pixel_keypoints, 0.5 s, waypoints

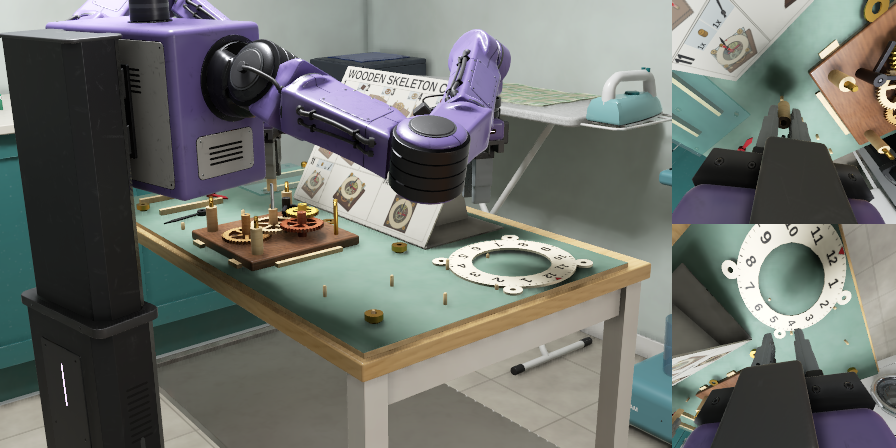R 224 -51 1379, 2 95 30, 24 29 -93, 30. L -129 -105 1715, 3 95 30, -27 29 -92, 19. Base. Camera 501, -2 -95 -30

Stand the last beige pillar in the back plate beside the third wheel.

R640342500 L483312420482411426486408417 B500500500
